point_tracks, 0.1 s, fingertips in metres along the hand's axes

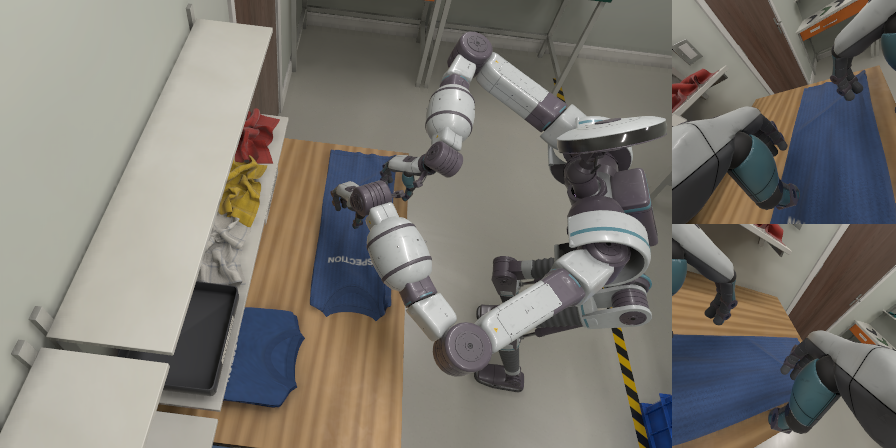R 198 -117 1652, -8 59 81, -67 -63 40, 62, tips 21 17 153, 30 99 155, 6 100 154. L 41 -31 1577, -7 58 81, 49 73 -48, 62, tips 21 -17 153, 30 -99 155, 6 -99 154. Base. Camera 2194, 7 -58 -81
0: (402.0, 162.5, 1.555)
1: (404.3, 195.1, 1.636)
2: (386.4, 179.9, 1.668)
3 thumb: (0.021, 0.017, 0.153)
4 index: (0.030, 0.099, 0.155)
5 middle: (0.006, 0.100, 0.154)
10: (351.8, 188.7, 1.479)
11: (354.8, 222.5, 1.557)
12: (341.6, 203.8, 1.596)
13 thumb: (0.021, -0.017, 0.153)
14 index: (0.030, -0.099, 0.155)
15 middle: (0.006, -0.099, 0.154)
base: (0.000, 0.000, 0.000)

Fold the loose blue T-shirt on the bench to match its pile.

0: (402.0, 162.7, 1.555)
1: (404.3, 195.3, 1.635)
2: (386.3, 180.0, 1.668)
3 thumb: (0.021, 0.016, 0.153)
4 index: (0.030, 0.100, 0.155)
10: (351.9, 188.9, 1.479)
11: (354.9, 222.7, 1.556)
12: (341.6, 203.9, 1.596)
13 thumb: (0.022, -0.017, 0.153)
14 index: (0.030, -0.100, 0.155)
15 middle: (0.006, -0.100, 0.154)
base: (-0.001, 0.023, -0.033)
